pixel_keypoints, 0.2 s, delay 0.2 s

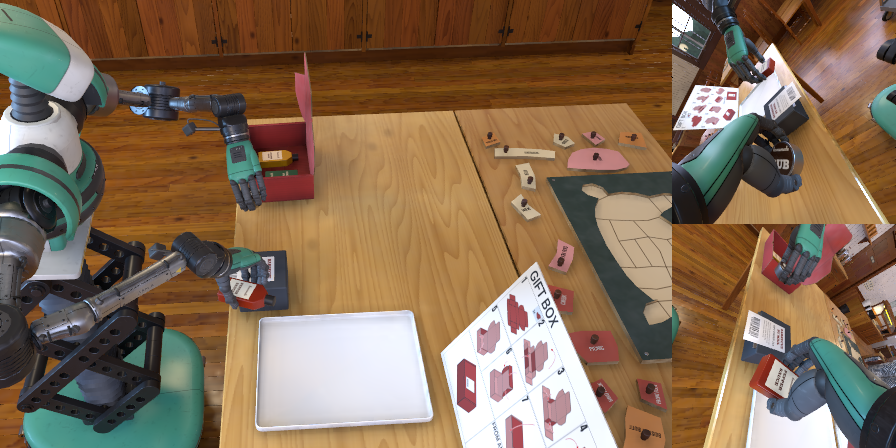R -191 136 1289, 17 78 61, 34 -62 70, 48, tips 16 12 125, 21 74 126, 4 75 126, -12 76 121, -27 71 109. L -213 -61 1509, 18 72 68, -14 -66 74, 50, tips 16 -11 125, 21 -75 125, 4 -77 126, -13 -71 121, -27 -72 109. Base. Camera 1892, -1 -75 -66

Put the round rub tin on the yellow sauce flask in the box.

R390530500400611504411584496t500511499i500492499m500496499r500499500l500500500 L396402500410450496411471504t499487499i499505500m500505499r500502499l500500500 B499612495
